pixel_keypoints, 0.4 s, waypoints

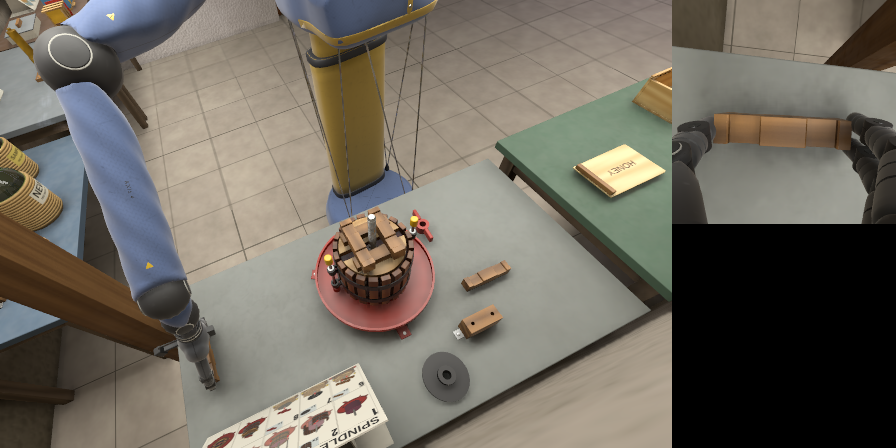R -366 368 868, -12 65 75, -44 -71 55, 135, tips 0 -80 178, 15 77 179, -15 77 179. Base. Camera 1631, -11 -56 -82

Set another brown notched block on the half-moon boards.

R354667471370730478359658471t500522503i500481502m500483502 B500500500
